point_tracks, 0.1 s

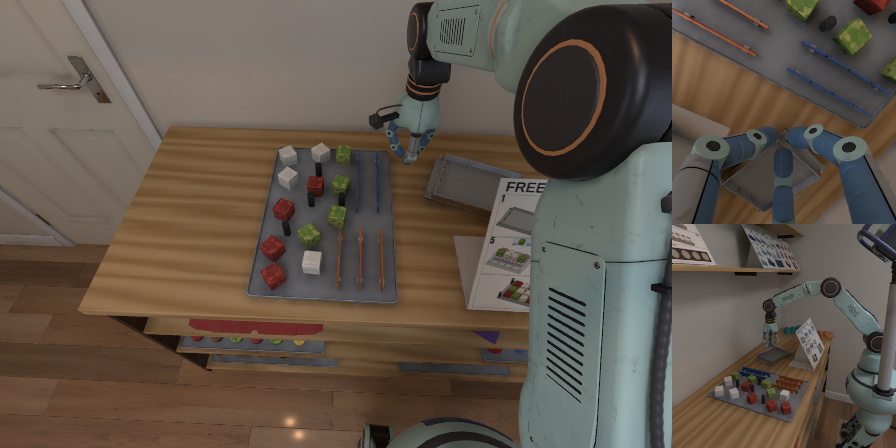R 153 -151 693, 1 56 83, 9 -83 56, 12, tips 0 -15 146, 12 6 146, -11 6 146. Base. Camera 698, 0 -56 -83
0: (417.8, 104.7, 0.593)
1: (406.5, 158.1, 0.684)
2: (406.1, 147.7, 0.702)
3: (0.000, -0.015, 0.146)
4: (0.012, 0.006, 0.146)
5: (-0.011, 0.006, 0.146)
base: (0.000, 0.000, 0.000)

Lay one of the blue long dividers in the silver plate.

0: (408.2, 110.5, 0.626)
1: (397.1, 161.0, 0.717)
2: (398.9, 150.0, 0.736)
3: (0.000, -0.015, 0.147)
4: (0.014, 0.008, 0.147)
5: (-0.014, 0.008, 0.147)
